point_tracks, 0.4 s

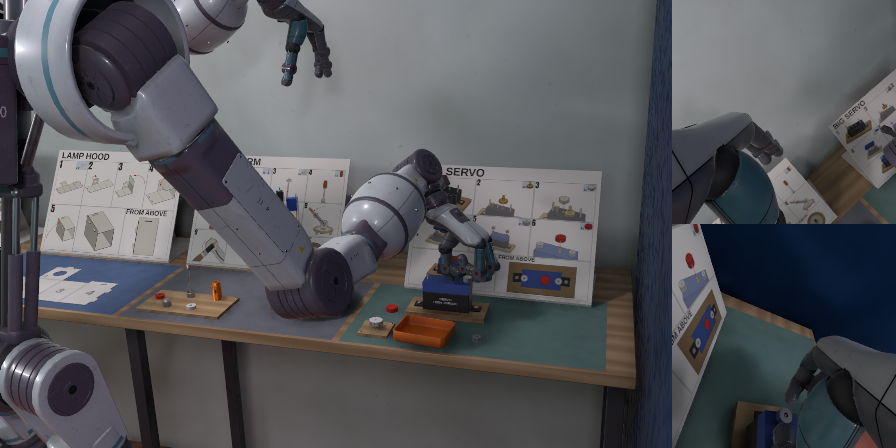R 279 120 1619, 4 95 30, 74 18 -65, 15, tips 24 33 133, 26 83 135, 8 54 93. L -63 -320 1623, 5 95 31, -52 29 -80, 119, tips 21 14 152, 30 -130 154, 6 -130 154. Base. Camera 704, -5 -95 -31
0: (467.2, 225.5, 1.583)
1: (459.3, 277.5, 1.631)
2: (473.2, 281.2, 1.608)
3: (0.024, 0.033, 0.133)
4: (0.026, 0.083, 0.135)
5: (0.008, 0.054, 0.093)
10: (301.9, 14.4, 1.586)
11: (286.6, 77.0, 1.568)
12: (322.8, 68.7, 1.679)
13: (0.021, 0.014, 0.152)
14: (0.030, -0.130, 0.154)
15: (0.006, -0.130, 0.154)
base: (0.000, 0.000, 0.000)

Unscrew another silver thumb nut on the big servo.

0: (467.1, 225.9, 1.583)
1: (460.3, 278.1, 1.629)
2: (472.0, 281.3, 1.610)
3: (0.024, 0.037, 0.133)
4: (0.027, 0.078, 0.135)
5: (0.008, 0.054, 0.092)
10: (301.9, 14.6, 1.587)
11: (286.6, 77.2, 1.568)
12: (322.8, 68.8, 1.680)
